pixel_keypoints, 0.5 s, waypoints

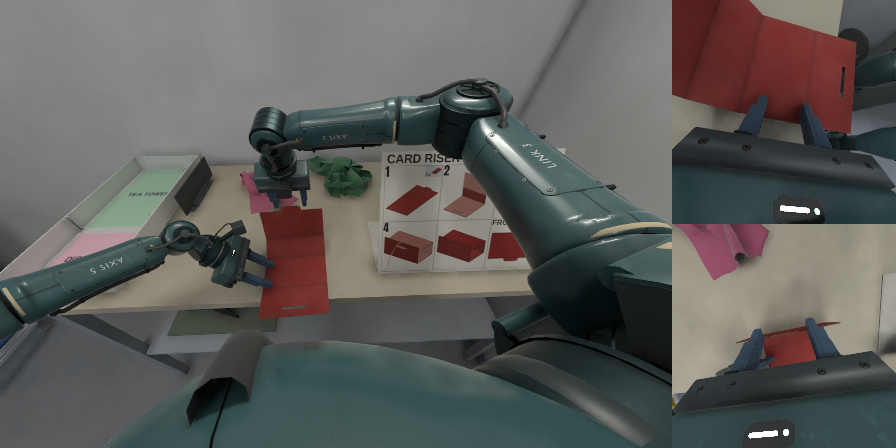R -115 -56 560, -3 46 89, 99 -7 7, 59. L -172 126 564, 67 47 58, 10 72 -69, 46. Base. Head -20 46. Camera 509, 0 -70 -72

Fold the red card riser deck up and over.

R445421514439470511469467511 L387548506431590511434560501 B500500500
